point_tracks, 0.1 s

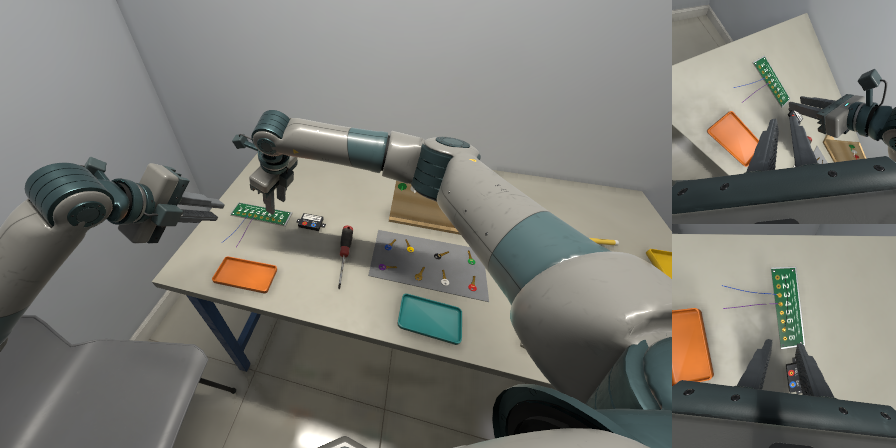R -168 -58 807, -16 48 86, 50 -72 49, 40. L -264 -30 623, 31 2 95, 52 -84 -16, 20. Camera 1443, 0 -69 -72
0: (273.8, 175.3, 0.704)
1: (268.3, 209.5, 0.792)
2: (281.0, 195.0, 0.822)
10: (163.7, 204.6, 0.509)
11: (216.6, 201.0, 0.620)
12: (208.2, 216.7, 0.626)

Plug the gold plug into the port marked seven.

0: (277.5, 176.9, 0.686)
1: (270.2, 210.4, 0.776)
2: (283.2, 195.4, 0.805)
10: (163.9, 204.6, 0.509)
11: (216.7, 200.9, 0.620)
12: (208.3, 216.7, 0.626)
